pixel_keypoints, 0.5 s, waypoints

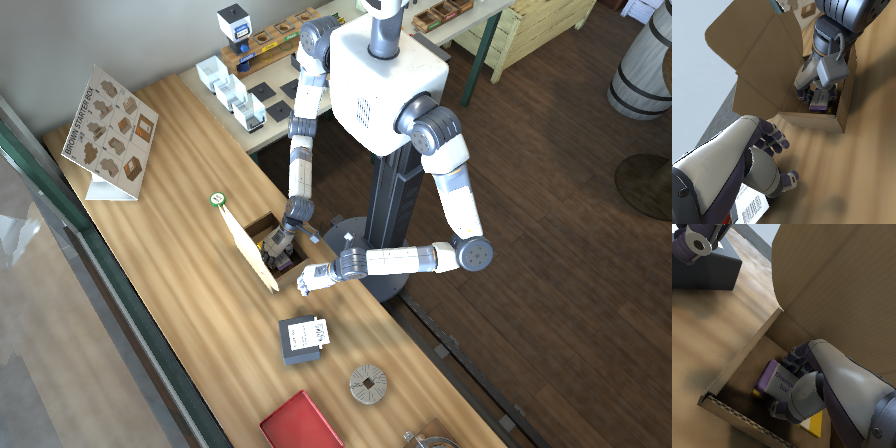R -187 121 1566, -3 52 85, -76 55 -36, 48, tips 15 15 124, 21 78 126, 4 77 126, -13 76 122, -28 90 109. L -58 182 1420, -2 51 86, 99 10 -4, 36, tips 15 -21 124, 21 -72 125, 4 -73 126, -13 -73 121, -28 -75 109. Base. Camera 2244, 2 -51 -86

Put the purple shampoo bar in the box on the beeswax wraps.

R441526500453542501435561499t500493500i500507500m500507500r500507500l500506498 L480562500488589500473586500t500500500i500499500m500500499r500500500l500501500 B500500500
